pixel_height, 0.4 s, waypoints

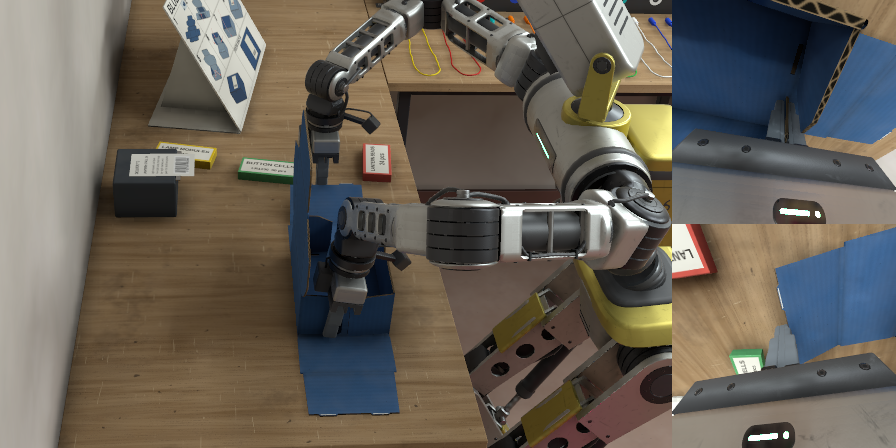R 31 1054 1670, 0 100 0, 8 0 -100, 0. L 50 1077 1282, -18 98 -2, 10 0 -99, 2. Base. Camera 1093, 3 57 82, 100 -5 0

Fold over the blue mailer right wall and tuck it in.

R323184062473500497500 L328330009500500499498 B499500500
